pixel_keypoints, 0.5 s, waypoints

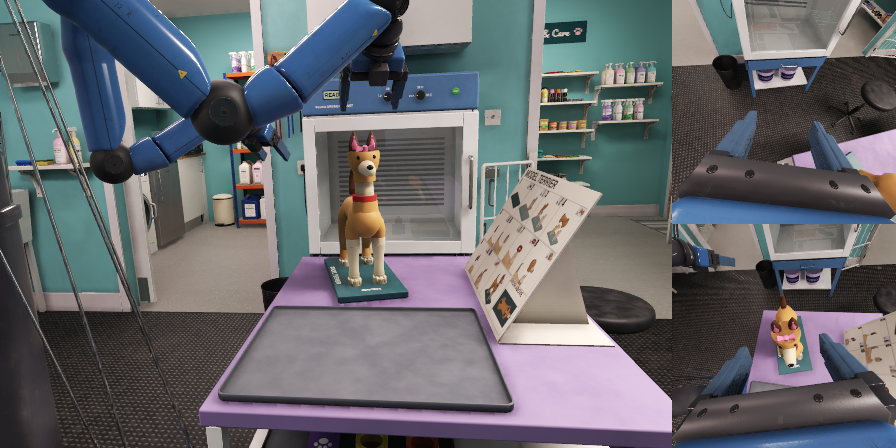R 66 -246 924, -6 53 85, 99 -7 11, 94. L -181 -203 1357, 38 47 80, 88 7 -47, 73. Base. Camera 393, -4 -98 -22

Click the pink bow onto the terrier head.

done
